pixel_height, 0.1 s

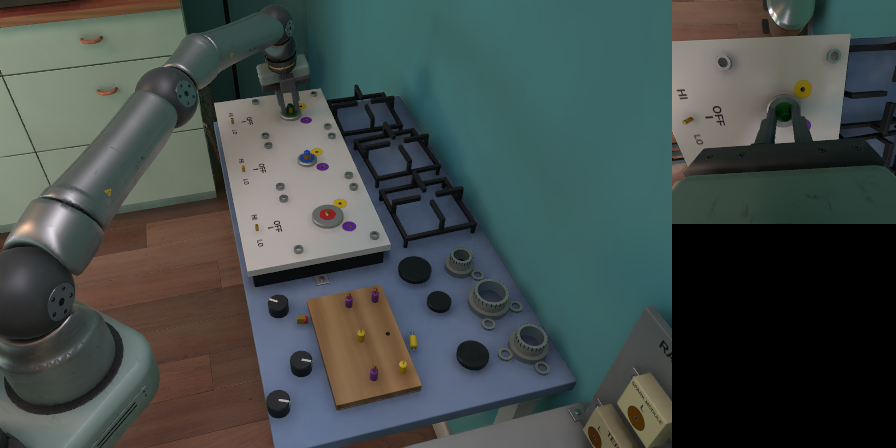R -112 768 1203, 7 99 16, 96 -11 27, 22. Base. Camera 854, 0 69 72, 100 0 0

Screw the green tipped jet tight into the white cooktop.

R289105085497449492500 B500500500
